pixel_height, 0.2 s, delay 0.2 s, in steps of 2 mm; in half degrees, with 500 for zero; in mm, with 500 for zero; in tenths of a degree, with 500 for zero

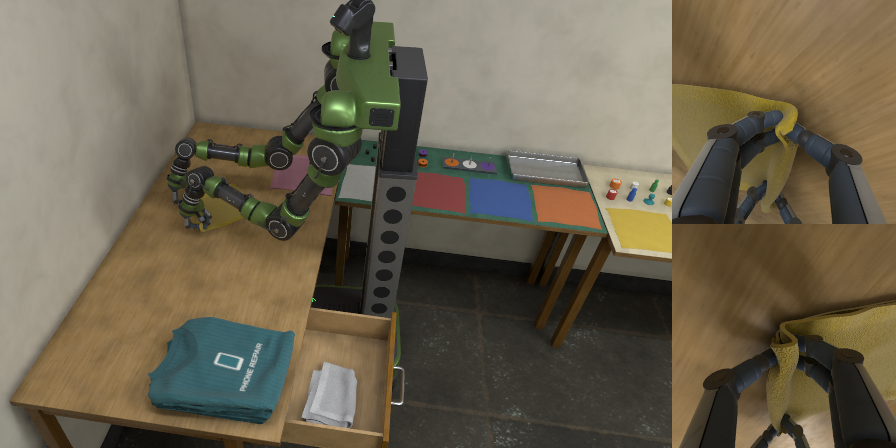R -515 1334 1643, 20 98 -1, 80 -16 57, 3, tips 0 -9 142, 12 11 144, -12 10 144. L -445 1330 1512, 13 96 24, -82 24 -52, 0, tips 0 8 142, 12 -9 145, -12 -9 145. Base. Camera 2113, 3 65 76, 100 -5 0

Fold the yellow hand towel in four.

R189202392499500501497t500516492i500485494m500486494 L200223394499500501500t500483490i500515493m500515493 B500500500
